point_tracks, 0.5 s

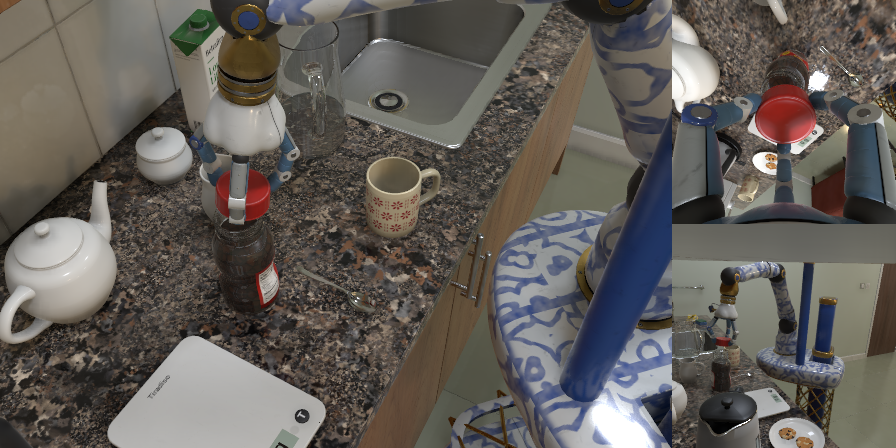R -112 -40 832, -13 67 73, 85 46 -26, 57, tips 0 -35 145, 33 19 146, -32 19 146. Camera 796, -2 -67 -74
0: (244.6, 110.0, 0.744)
1: (214.5, 175.0, 0.842)
2: (267.7, 204.0, 0.822)
3: (0.000, -0.035, 0.145)
4: (0.033, 0.019, 0.146)
5: (-0.032, 0.019, 0.146)

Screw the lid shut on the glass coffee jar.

0: (240.8, 116.5, 0.759)
1: (213.6, 182.4, 0.854)
2: (257.4, 204.5, 0.840)
3: (0.000, -0.005, 0.132)
4: (-0.007, -0.004, 0.123)
5: (0.007, -0.003, 0.125)
